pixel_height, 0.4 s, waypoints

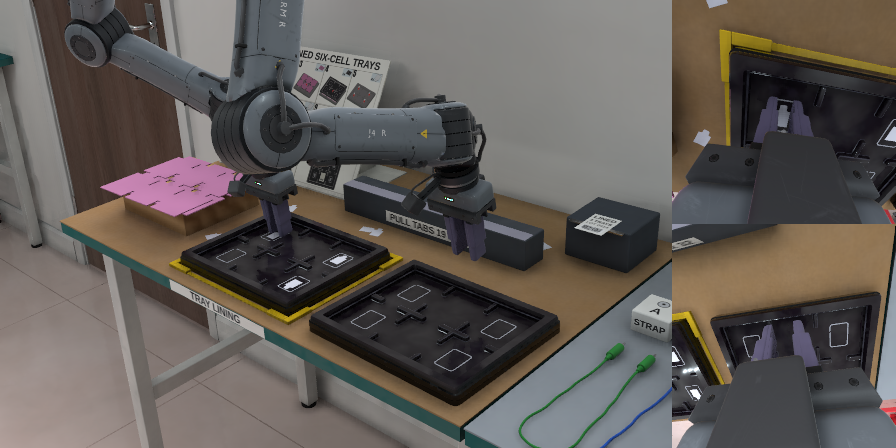R 168 632 1230, 15 98 14, 71 0 -71, 24. L -155 707 1510, 10 99 9, 71 0 -71, 18. Base. Camera 732, -3 42 90, 100 7 0

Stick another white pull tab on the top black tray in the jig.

R467246100 L279226020501501501499 B500500500
